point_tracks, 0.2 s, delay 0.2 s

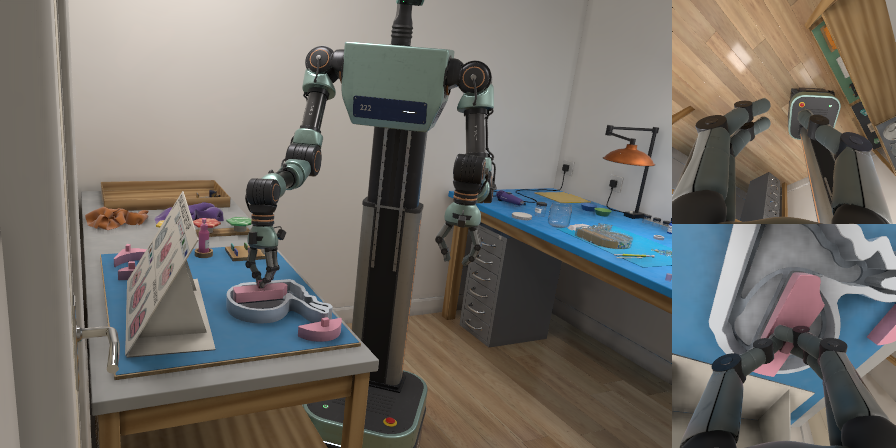R -195 149 1570, -3 99 12, 82 9 -57, 0, tips 0 -8 144, 12 -2 142, -12 11 147. L 314 86 1548, -8 95 29, -95 -15 26, 30, tips 0 24 146, 12 -23 147, -12 -23 147. Base. Camera 691, 8 -96 -29
0: (261.6, 234.5, 1.556)
1: (258.1, 278.9, 1.576)
2: (263.8, 280.1, 1.565)
3: (0.000, -0.008, 0.144)
4: (0.012, -0.002, 0.142)
5: (-0.012, 0.011, 0.147)
10: (462.2, 211.9, 1.514)
11: (446.2, 254.6, 1.555)
12: (465.6, 257.8, 1.542)
13: (0.000, 0.024, 0.146)
14: (0.012, -0.023, 0.147)
15: (-0.012, -0.023, 0.147)
base: (0.000, 0.000, 0.000)

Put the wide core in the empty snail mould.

0: (261.6, 242.4, 1.563)
1: (258.1, 286.6, 1.582)
2: (263.7, 287.8, 1.571)
3: (0.000, 0.011, 0.134)
4: (0.012, -0.009, 0.138)
5: (-0.012, -0.015, 0.133)
10: (462.3, 211.9, 1.514)
11: (446.4, 254.6, 1.555)
12: (465.6, 257.8, 1.542)
13: (0.000, 0.025, 0.146)
